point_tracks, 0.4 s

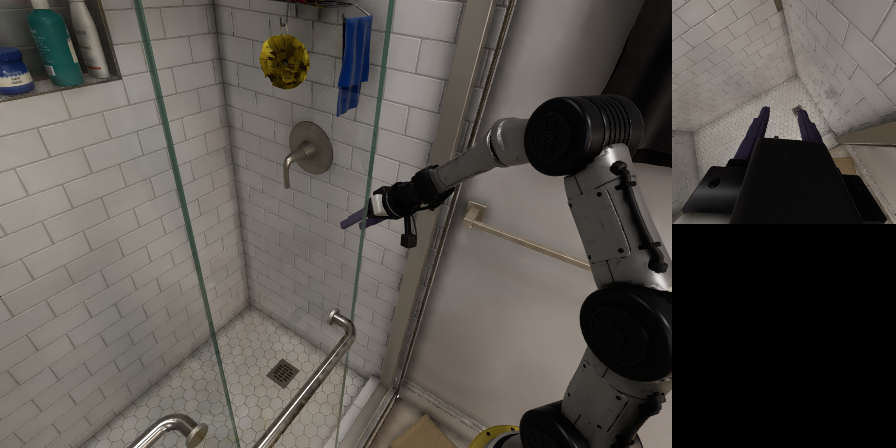R 43 1 835, -53 30 79, 84 3 55, 42. Camera 1448, 6 -81 -59
0: (387.2, 206.1, 0.740)
1: (342.7, 223.2, 0.818)
2: (364.3, 223.9, 0.852)

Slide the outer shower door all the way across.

0: (412.1, 219.4, 0.657)
1: (365.5, 242.8, 0.741)
2: (391.2, 247.5, 0.764)
